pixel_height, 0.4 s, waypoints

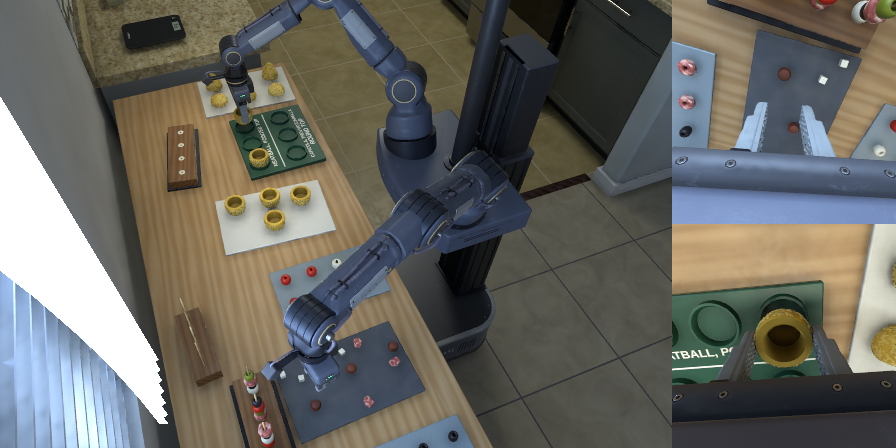R -299 1115 1351, 0 100 0, -35 0 93, 55. L -45 1024 439, 0 100 0, -53 0 85, 33. Base. Camera 1191, 0 78 63, 100 0 0

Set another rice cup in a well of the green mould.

R242114069500499500499 L314375167500500500500 B500500500
